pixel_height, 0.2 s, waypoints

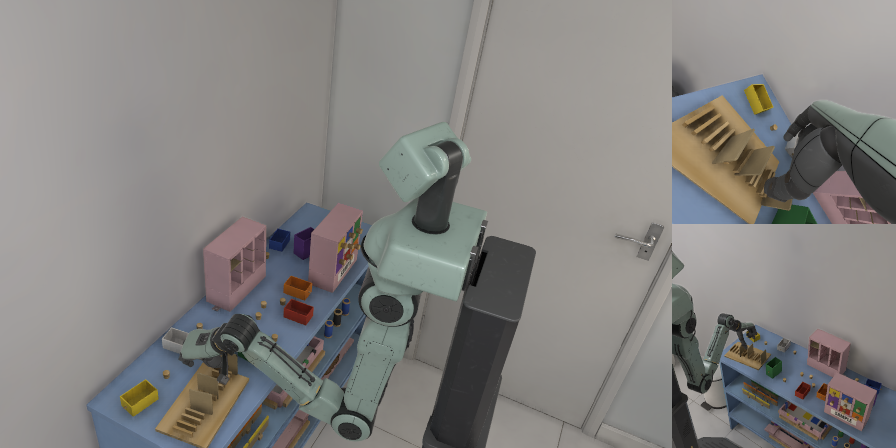R -247 1245 1095, 9 94 32, -96 0 27, 49, tips 19 10 149, 20 103 150, 8 53 90, -14 48 80. Base. Camera 1375, 4 57 82, 100 -8 0

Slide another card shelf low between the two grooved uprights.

R205367123500501500499t500500500i500500500m500500500r500500499
